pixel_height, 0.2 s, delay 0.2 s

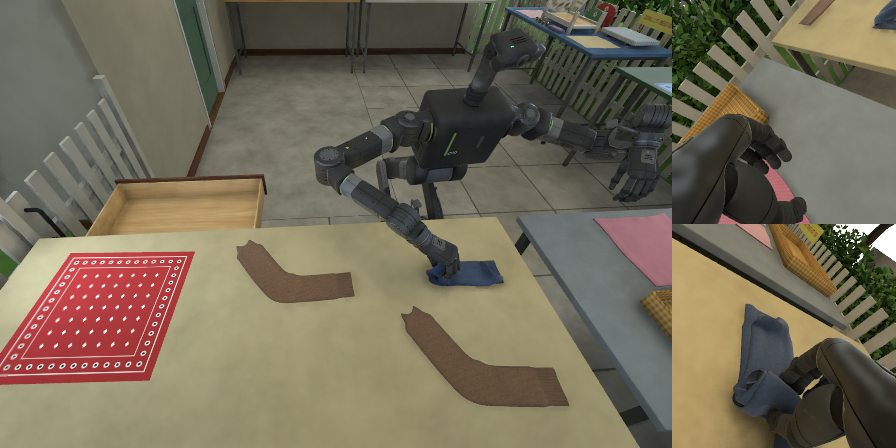R 333 756 547, 21 97 -8, 92 -23 -32, 11, tips 15 32 124, 21 59 126, 4 58 125, -13 54 122, -27 55 110. L 872 608 735, 0 100 0, 25 0 97, 40, tips 15 -20 124, 21 -74 125, 4 -74 125, -12 -75 122, -28 -76 109. Base. Camera 902, 1 72 69, 100 -2 0

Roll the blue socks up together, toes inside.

R442268142500500500489t500501500i500497500m500497499r500497500l500497500 L615191294500500500501t500500500i500500500l500500500
